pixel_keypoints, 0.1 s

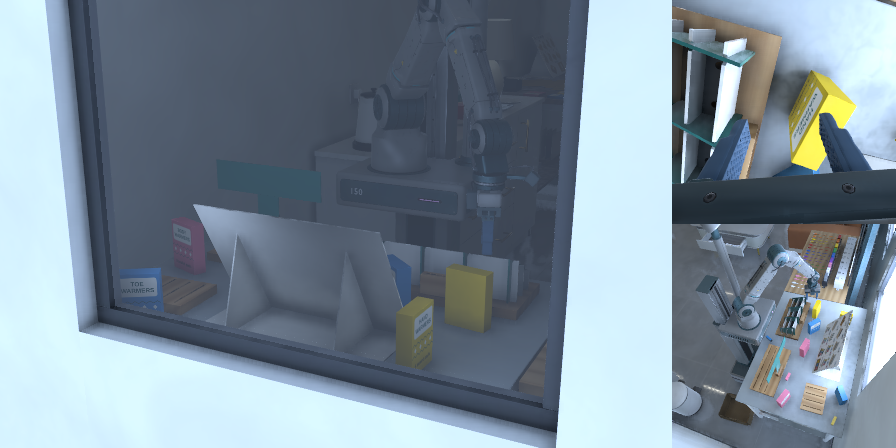R 314 41 1784, 1 96 28, -14 28 -95, 60. Base. Camera 1507, -1 -96 -29

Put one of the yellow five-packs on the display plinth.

R641452490644529488632545492 B500500500
